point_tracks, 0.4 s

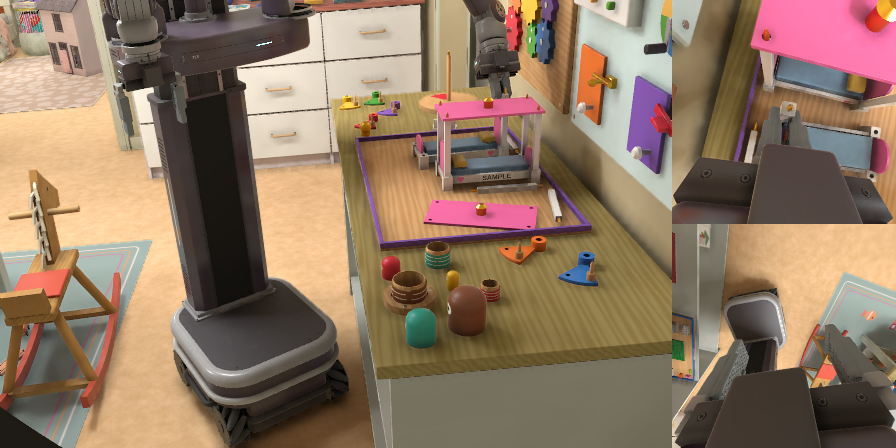R -347 -197 1361, 7 89 45, -85 29 -44, 94. L 394 -281 1665, 12 98 -15, -99 11 -6, 11. Base. Camera 667, -7 -89 -45
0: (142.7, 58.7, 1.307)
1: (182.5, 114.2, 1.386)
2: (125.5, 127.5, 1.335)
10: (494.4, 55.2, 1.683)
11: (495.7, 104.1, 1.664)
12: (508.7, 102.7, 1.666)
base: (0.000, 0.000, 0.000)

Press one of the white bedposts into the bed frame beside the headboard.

0: (142.3, 58.6, 1.307)
1: (182.1, 114.0, 1.386)
2: (125.2, 127.4, 1.336)
10: (493.7, 58.7, 1.686)
11: (497.3, 107.3, 1.667)
12: (505.6, 106.5, 1.668)
